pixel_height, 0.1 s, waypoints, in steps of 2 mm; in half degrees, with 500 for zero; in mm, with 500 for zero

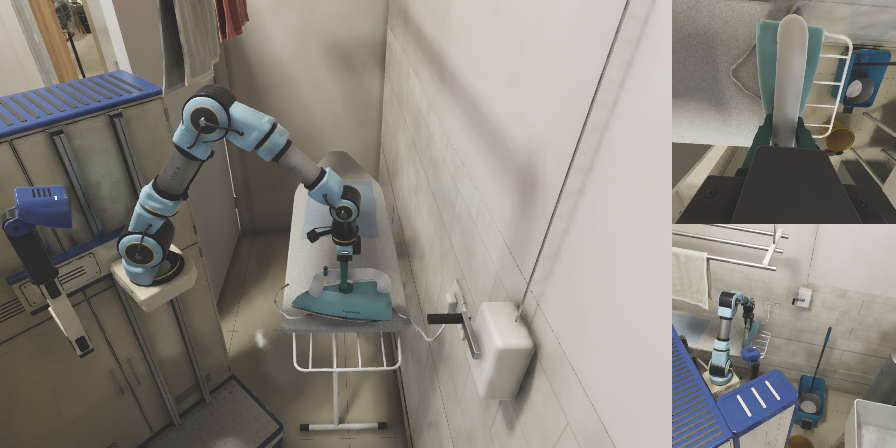R 14 809 858, -2 100 0, 0 0 -100, 29. Camera 1846, 0 59 81, 100 1 0

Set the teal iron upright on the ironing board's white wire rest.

R351307509500500500471
